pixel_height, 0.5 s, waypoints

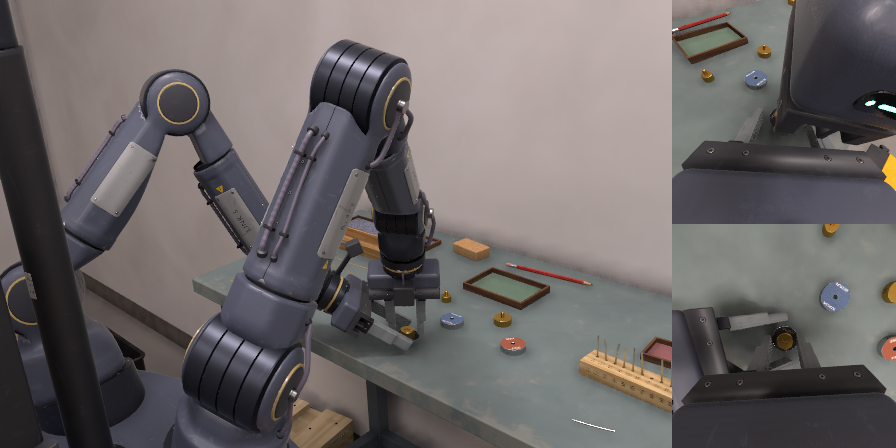R 71 597 1052, 2 98 21, 99 0 -10, 35. L 65 608 1053, 83 56 -6, -7 0 -100, 60. Camera 628, -3 36 93, 100 8 0

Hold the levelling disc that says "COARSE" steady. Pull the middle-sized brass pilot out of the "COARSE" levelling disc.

R405325029501500500500 L403331018500500500468
